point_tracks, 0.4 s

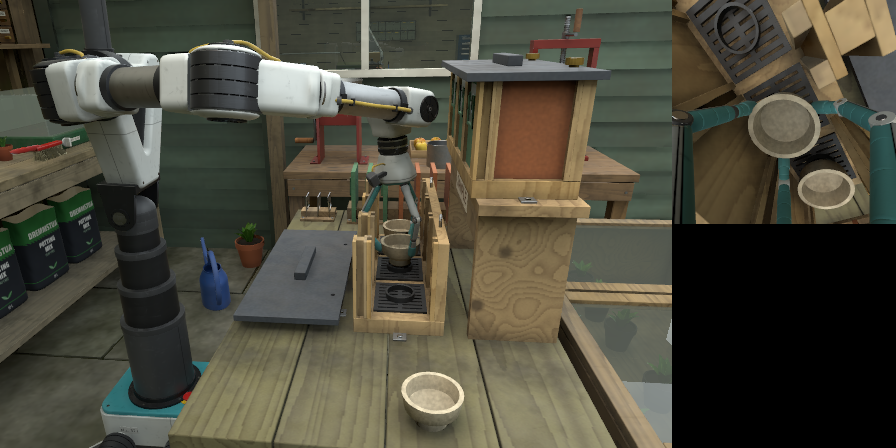R 138 46 1025, 12 93 35, -39 -28 88, 73, tips 0 -43 199, 36 22 199, -37 22 199. Base. Camera 500, -2 -93 -36
0: (395.3, 190.8, 0.983)
1: (410.8, 251.5, 0.984)
2: (388.8, 237.7, 1.066)
3: (0.000, -0.043, 0.199)
4: (0.036, 0.022, 0.199)
5: (-0.037, 0.022, 0.199)
base: (0.000, 0.000, 0.000)

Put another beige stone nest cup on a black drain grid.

0: (395.2, 197.4, 0.989)
1: (409.1, 256.7, 0.995)
2: (390.1, 244.4, 1.066)
3: (0.000, -0.044, 0.199)
4: (0.038, 0.022, 0.199)
5: (-0.038, 0.022, 0.199)
